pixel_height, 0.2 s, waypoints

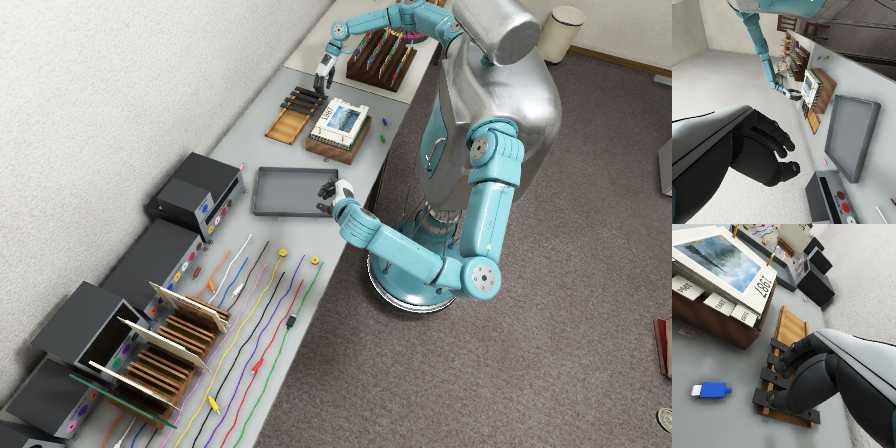R 10 1039 1362, 1 100 0, -64 1 -77, 28, tips 15 26 124, 24 68 125, 7 68 125. L 9 809 611, -60 72 34, -27 21 -94, 15, tips 15 -32 124, 23 -62 125, 7 -62 125. Base. Camera 1110, 4 83 55, 100 -5 0

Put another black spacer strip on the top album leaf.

R324087071500500500501t500500500i500501500m500499499 L321200301500500500499t500500500i500500500m500500500 B491463565
